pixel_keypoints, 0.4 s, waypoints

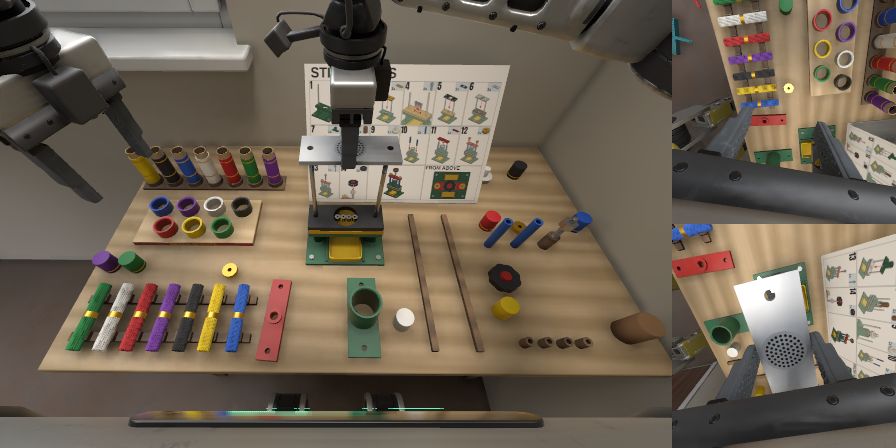R 18 -117 404, 0 57 82, 0 -82 57, 57. L -261 -66 322, 0 58 82, 34 -77 54, 69. Base. Head 0 55. Camera 536, 0 -57 -82

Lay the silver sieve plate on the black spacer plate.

R514267528511410536509371509 L184252499
